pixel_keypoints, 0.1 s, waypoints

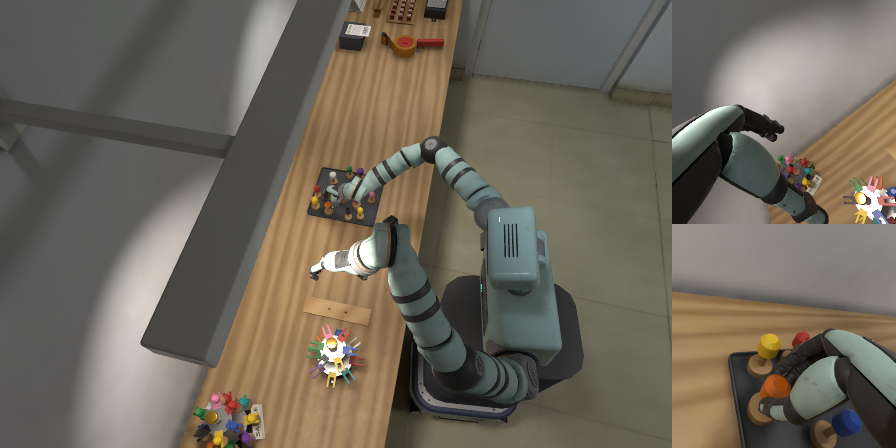R -31 -76 1701, -26 63 73, -52 -73 45, 22, tips 13 20 105, 18 55 105, 3 55 106. L 8 106 927, 6 49 87, 99 7 -10, 81, tips 13 10 103, 18 -89 104, 3 -90 105. Base. Camera 1498, -6 -49 -87

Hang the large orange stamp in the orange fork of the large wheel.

R499434490493471492489463488t501509498i499496498m500498499 L500537500527578500479572500
